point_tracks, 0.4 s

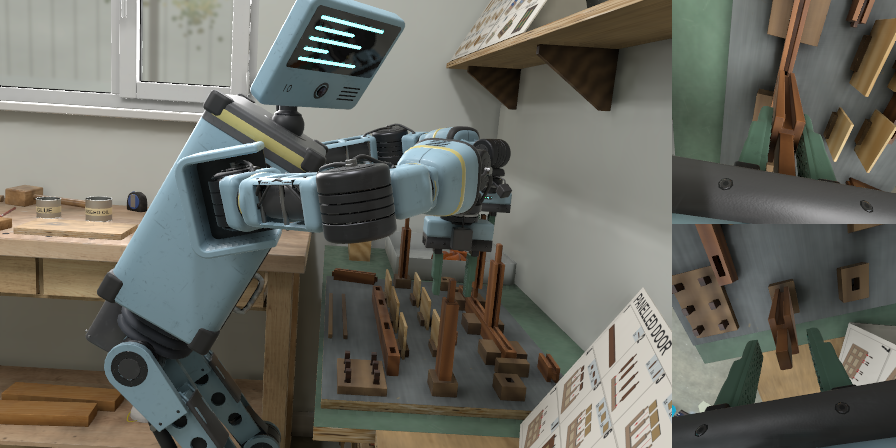R 201 112 1077, -7 98 18, 100 6 2, 43. L 350 39 1495, -6 98 19, -100 -6 -1, 22. Base. Camera 504, 6 -98 -18
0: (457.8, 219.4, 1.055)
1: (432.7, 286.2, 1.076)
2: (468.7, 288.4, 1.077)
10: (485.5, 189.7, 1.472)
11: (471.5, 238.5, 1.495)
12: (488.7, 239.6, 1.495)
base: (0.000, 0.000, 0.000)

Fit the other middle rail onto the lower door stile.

0: (457.7, 220.6, 1.056)
1: (432.7, 287.3, 1.077)
2: (468.6, 289.5, 1.078)
10: (485.3, 190.7, 1.472)
11: (475.6, 239.8, 1.494)
12: (484.4, 240.4, 1.494)
